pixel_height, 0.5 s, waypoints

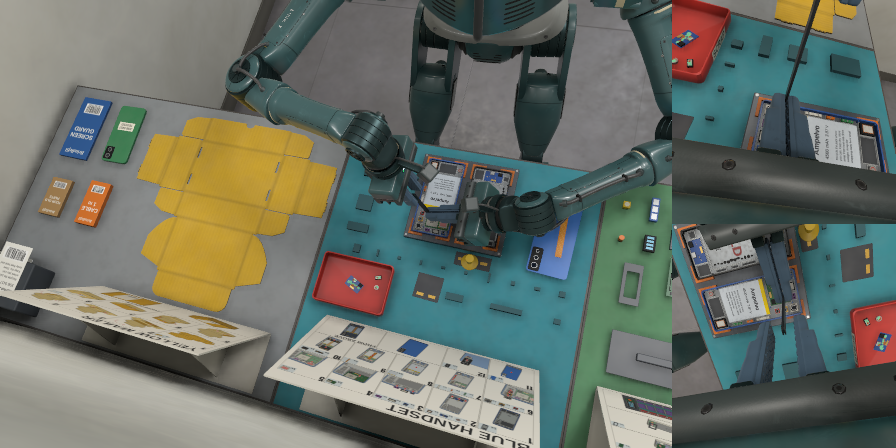R -68 1006 423, 25 96 -8, -29 0 -96, 20. L -34 1097 413, -83 50 25, 29 0 96, 1. Base. Camera 1178, -19 92 34, 98 20 0

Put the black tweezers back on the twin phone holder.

R403182188498500496500 L442215084508485485499 B500500500
